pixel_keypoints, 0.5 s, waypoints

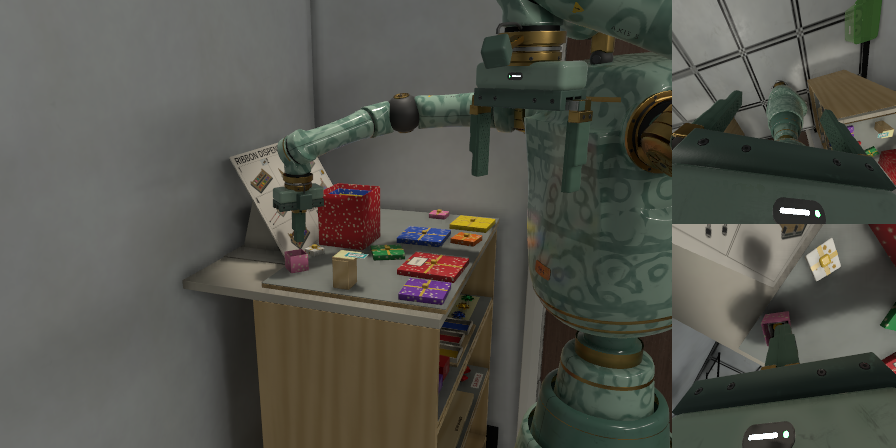R -88 30 1398, 0 95 30, 89 -13 43, 0. L 211 -58 664, 2 96 27, -60 -21 77, 110. Base. Camera 502, -3 -96 -28

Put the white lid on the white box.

R480432548468501549482495563 L691258501 B500500500
